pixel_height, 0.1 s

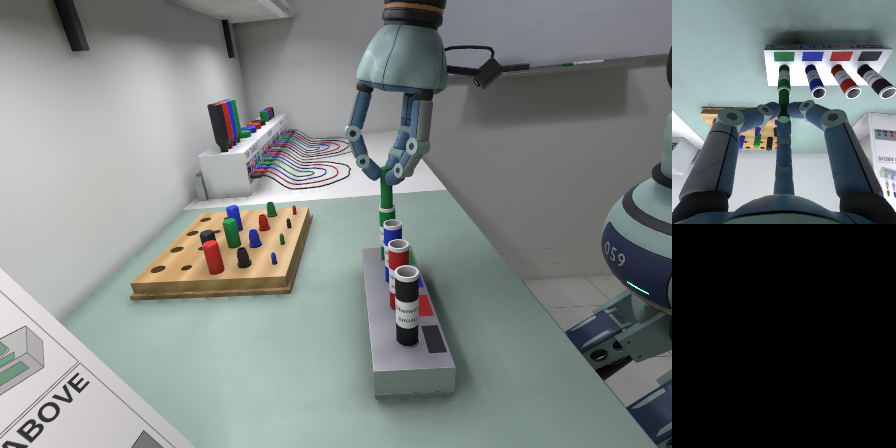R 50 120 407, -19 98 1, -52 -9 -85, 10, tips 0 -13 146, 11 6 146, -11 6 145. Base. Camera 277, -4 41 91, 100 9 0

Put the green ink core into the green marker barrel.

R386189133500500500490t500507496i491495495m509495495 B500500500
